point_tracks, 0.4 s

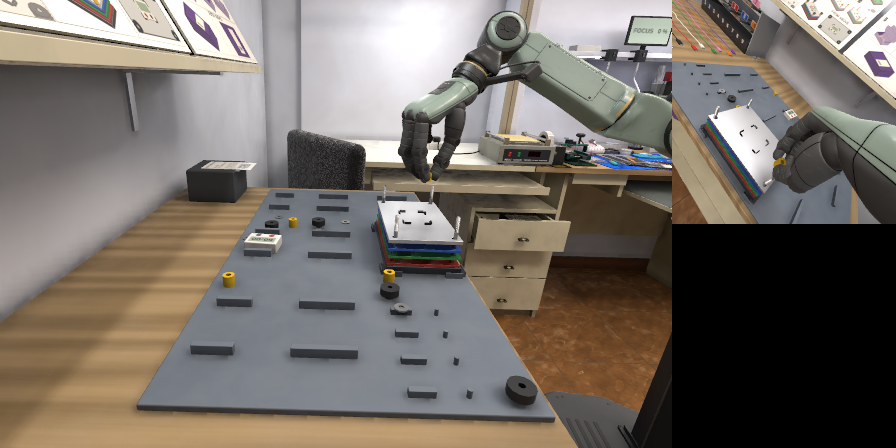R 165 -95 694, -7 94 33, -94 5 -34, 4, tips 20 44 148, 31 68 150, 8 66 150, -14 52 68. Base. Camera 281, 3 -93 -36
0: (437.5, 100.0, 0.655)
1: (432.8, 170.0, 0.698)
2: (421.3, 170.1, 0.690)
3: (0.020, 0.044, 0.148)
4: (0.031, 0.068, 0.150)
5: (0.008, 0.066, 0.150)
6: (-0.014, 0.052, 0.068)
base: (0.000, 0.000, 0.000)

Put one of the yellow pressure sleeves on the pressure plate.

0: (444.4, 103.5, 0.666)
1: (439.2, 172.1, 0.709)
2: (430.0, 172.4, 0.702)
3: (0.021, 0.056, 0.144)
4: (0.030, 0.061, 0.147)
5: (0.008, 0.060, 0.147)
6: (-0.013, 0.051, 0.068)
